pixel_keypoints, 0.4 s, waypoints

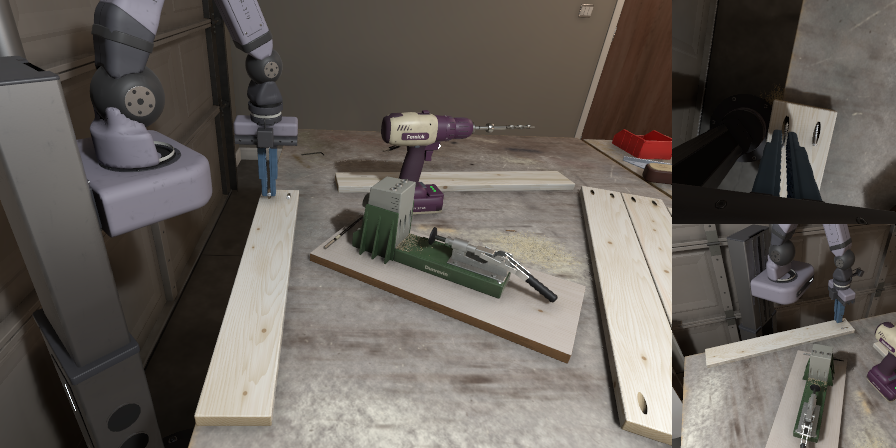R -153 -79 982, -5 83 56, 100 1 8, 7. Camera 461, 3 -87 -49

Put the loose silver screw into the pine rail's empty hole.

R431379512429451511437451510
